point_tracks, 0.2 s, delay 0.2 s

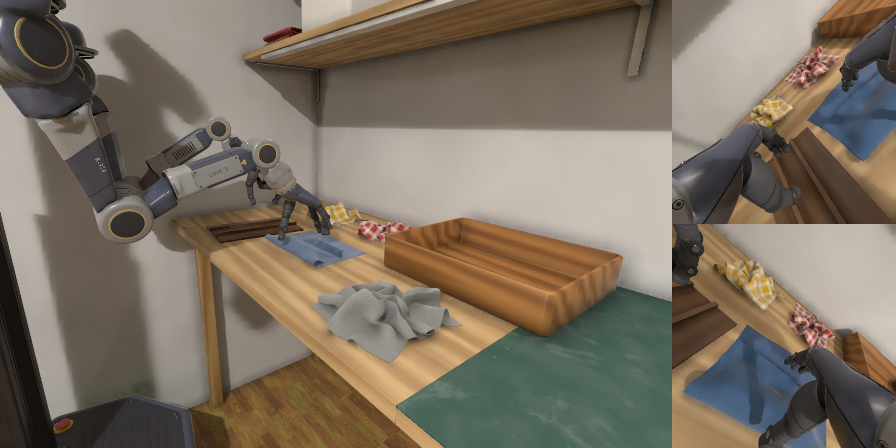R -88 22 930, -3 97 26, 81 -13 58, 96, tips 15 -12 123, 21 106 124, 4 106 125, -13 107 122, -28 105 102. L -214 -72 1072, 0 97 26, -92 10 -39, 49, tips 15 -15 124, 23 -79 126, 6 -79 125, -10 -40 66, -21 -39 60. Base. Camera 1070, 1 -96 -27
0: (301.1, 185.6, 0.899)
1: (281.0, 235.0, 0.897)
2: (319.7, 228.5, 0.963)
3: (0.015, -0.012, 0.123)
4: (0.021, 0.106, 0.124)
5: (0.004, 0.106, 0.125)
6: (-0.013, 0.107, 0.122)
7: (-0.028, 0.105, 0.102)
10: (261.4, 158.1, 1.040)
11: (251.7, 199.7, 1.058)
12: (274.8, 198.0, 1.085)
13: (0.015, -0.015, 0.124)
14: (0.023, -0.079, 0.126)
15: (0.006, -0.079, 0.125)
16: (-0.010, -0.040, 0.066)
17: (-0.021, -0.039, 0.060)
base: (0.000, 0.000, 0.000)

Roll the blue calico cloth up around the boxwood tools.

0: (298.9, 191.6, 0.903)
1: (279.7, 241.0, 0.903)
2: (318.8, 233.4, 0.967)
5: (0.004, 0.107, 0.125)
7: (-0.029, 0.104, 0.102)
16: (-0.010, -0.040, 0.065)
